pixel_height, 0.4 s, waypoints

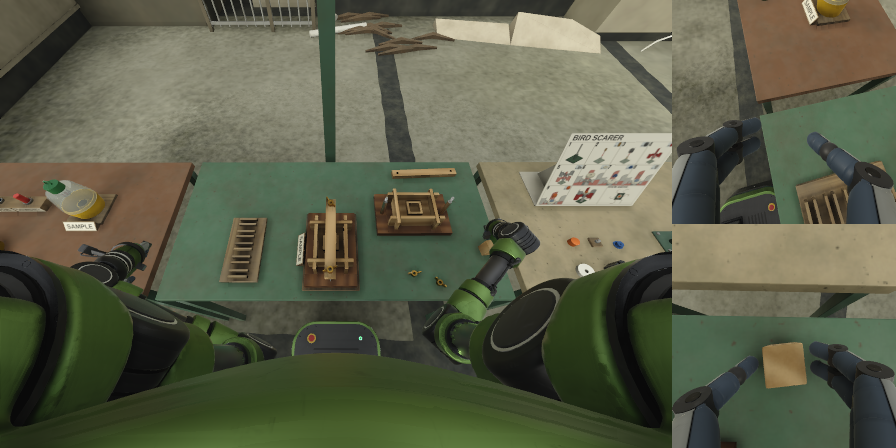R 587 824 347, 35 94 0, 10 -4 -99, 55, tips 0 -37 146, 12 36 146, -12 36 147. L -558 632 205, -51 85 16, 31 0 95, 50, tips 0 34 145, 12 -33 146, -12 -33 147. Base. Head 0 62. Camera 875, 0 88 47, 100 0 0

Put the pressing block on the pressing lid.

R491244052500500500466t500515500i500486500m500485500 L134265242500500500501t500499500i500500500m500501500 B500500500
